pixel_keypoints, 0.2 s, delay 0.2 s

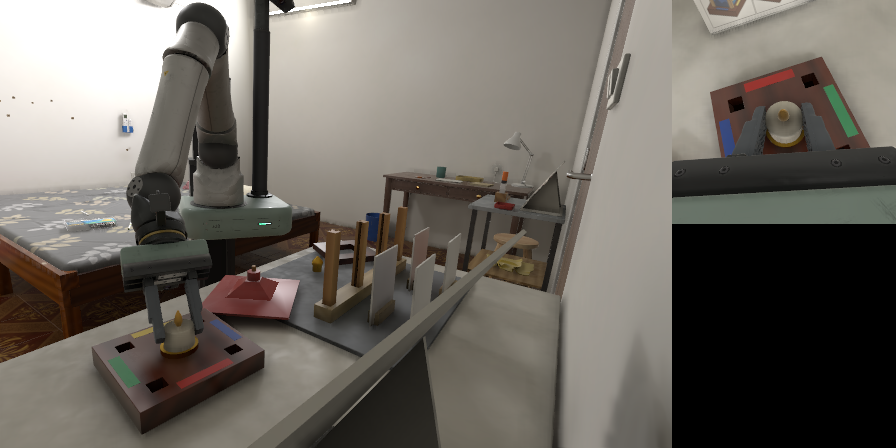R -207 137 463, 37 82 -44, -83 8 -55, 36. Base. Camera 320, 7 -97 -25

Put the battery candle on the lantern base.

R329539501374644514310665486 B500500500
